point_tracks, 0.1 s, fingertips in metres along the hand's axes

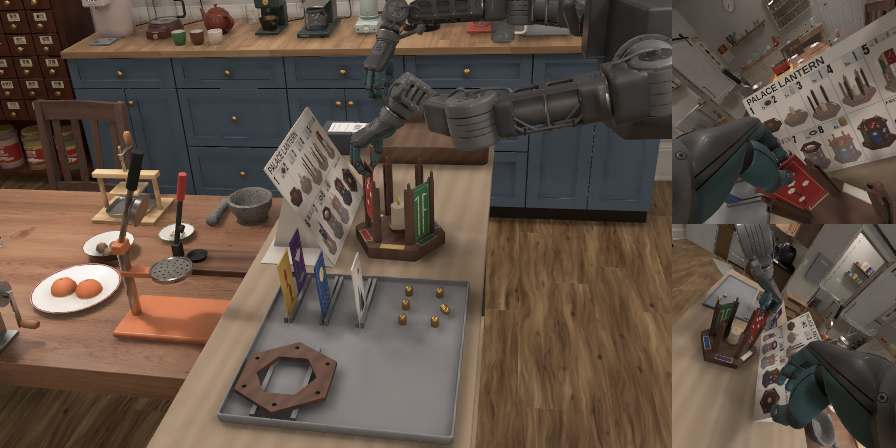R 128 -362 2074, 7 87 48, -59 43 -69, 28, tips 15 26 124, 24 68 125, 6 69 125, -10 41 66. L 76 -135 1841, 4 87 49, 100 -7 6, 0, tips 15 -39 124, 21 -54 125, 3 -52 125, -13 -49 121. Base. Camera 988, -7 -87 -48
0: (379.3, 49.8, 2.016)
1: (385.8, 89.8, 2.091)
2: (376.5, 95.2, 2.058)
3 thumb: (0.015, 0.026, 0.124)
4 index: (0.024, 0.068, 0.125)
5 middle: (0.006, 0.069, 0.125)
6 ring: (-0.010, 0.041, 0.066)
10: (365.3, 122.2, 1.782)
11: (370.1, 167.7, 1.842)
12: (362.1, 168.2, 1.840)
13 thumb: (0.015, -0.039, 0.124)
14 index: (0.021, -0.054, 0.125)
15 middle: (0.003, -0.052, 0.125)
16 ring: (-0.013, -0.049, 0.121)
base: (0.000, 0.000, 0.000)

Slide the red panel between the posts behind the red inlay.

0: (379.4, 49.9, 2.016)
1: (385.9, 89.9, 2.091)
2: (376.6, 95.2, 2.058)
3 thumb: (0.015, 0.025, 0.124)
5 middle: (0.006, 0.068, 0.124)
6 ring: (-0.010, 0.040, 0.065)
10: (366.3, 135.6, 1.798)
11: (371.0, 180.2, 1.858)
12: (363.0, 180.8, 1.857)
13 thumb: (0.015, -0.052, 0.119)
14 index: (0.020, -0.047, 0.122)
15 middle: (0.004, -0.049, 0.124)
16 ring: (-0.012, -0.048, 0.121)
